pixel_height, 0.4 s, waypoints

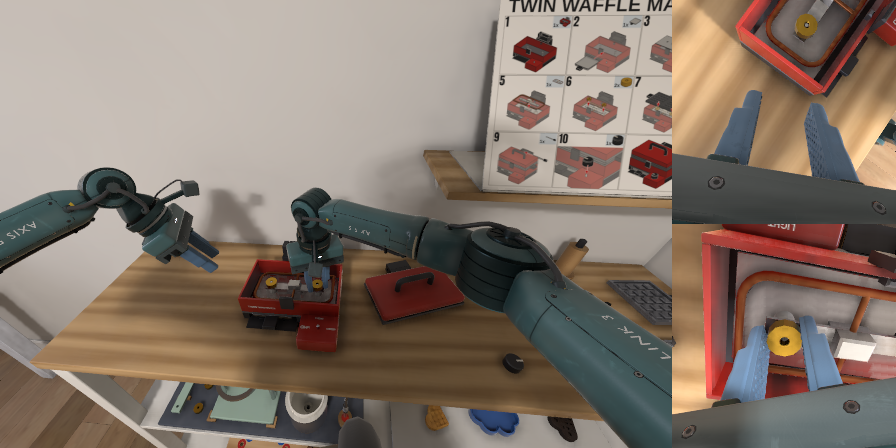R -43 455 397, 0 100 0, -95 0 -31, 25. L -262 367 388, 47 87 16, 32 0 -95, 36. Base. Head 4 36. Camera 524, 0 58 81, 100 0 0

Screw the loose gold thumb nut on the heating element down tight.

R316283069500608501498 L210258157 B500501500 E500501
